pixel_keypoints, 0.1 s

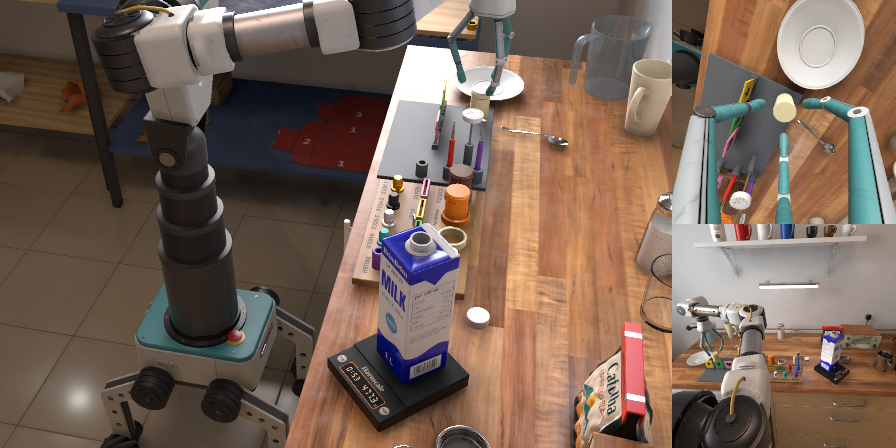R 291 -285 1568, 0 78 63, 95 19 -23, 63, tips 0 -38 200, 33 19 200, -33 19 200. Base. Camera 1770, 0 -77 -63

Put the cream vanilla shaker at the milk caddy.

R652205502626284502664293502t500503500i497499500m503499500 B500500500
